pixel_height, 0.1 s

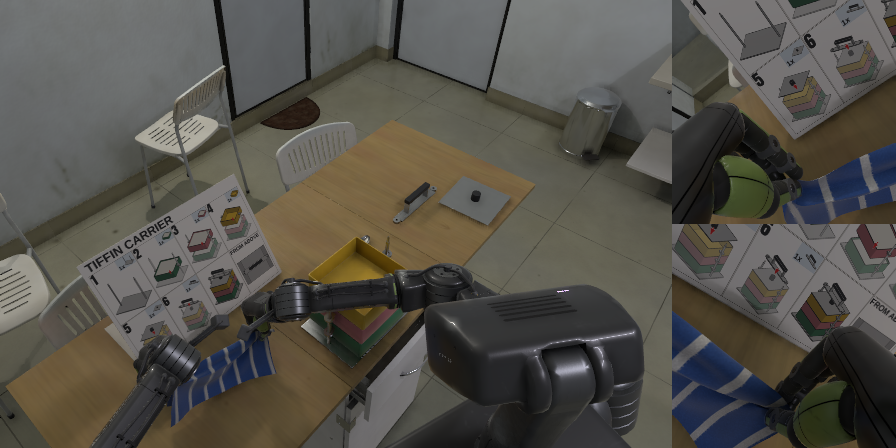R -162 964 645, -4 100 -3, -68 -1 73, 0, tips 14 36 125, 19 50 125, 4 51 125, -13 47 122, -27 49 109. L -304 911 517, 5 100 4, 74 -1 -67, 0, tips 15 -40 125, 22 -53 126, 4 -51 125, -12 -47 121, -28 -49 109. Base. Camera 1058, 1 69 72, 100 -1 0

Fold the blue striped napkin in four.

R255319122500493500500t503522491i501487494m500496498r500500500l500501500 L176371148t502482494i498511496m500504498r500500500l500499500 B500500500
